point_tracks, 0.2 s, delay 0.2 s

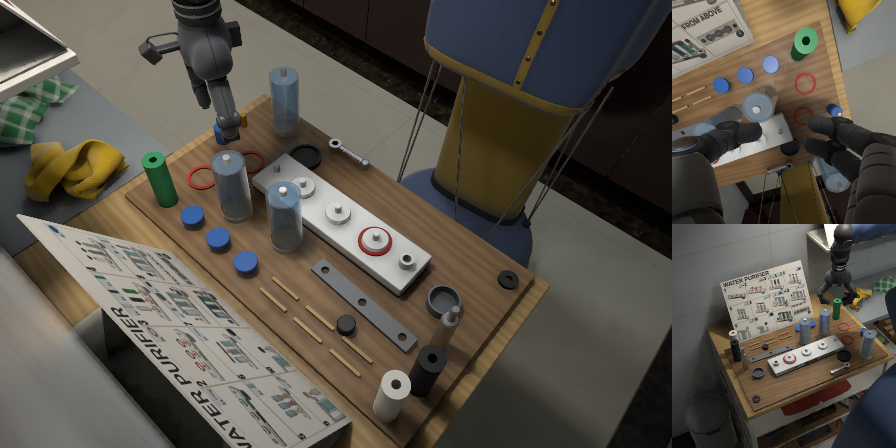R -183 -171 795, -3 57 82, -40 -76 52, 51, tips 0 -38 161, 15 36 162, -15 36 162. Camera 760, 4 -58 -82
0: (205.9, 50.7, 0.697)
1: (226.0, 130.3, 0.777)
2: (213.4, 101.2, 0.814)
3: (0.000, -0.038, 0.161)
4: (0.015, 0.036, 0.162)
5: (-0.015, 0.036, 0.162)

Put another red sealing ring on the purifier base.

0: (180.4, 56.2, 0.734)
1: (213.0, 125.3, 0.824)
2: (178.7, 109.6, 0.841)
3: (0.000, -0.037, 0.161)
5: (-0.015, 0.037, 0.163)
